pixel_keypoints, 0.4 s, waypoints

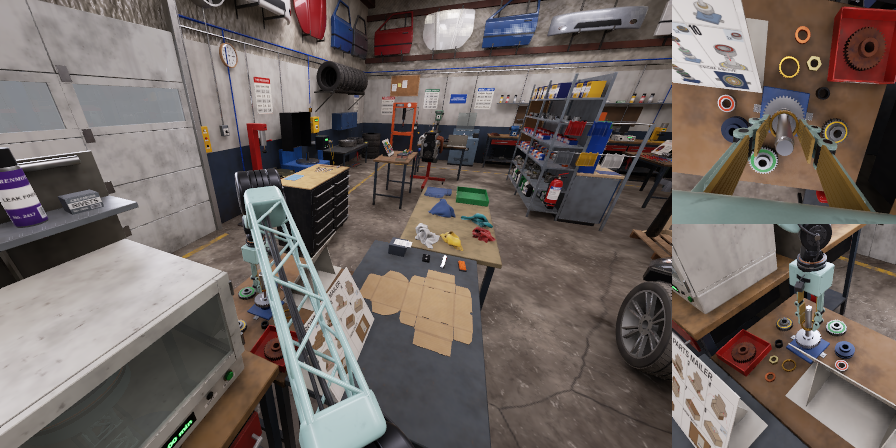R -372 307 1292, 1 91 42, -40 39 -83, 56. Camera 989, 0 -90 -43

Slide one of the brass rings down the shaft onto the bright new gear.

R424571515431594510423605521
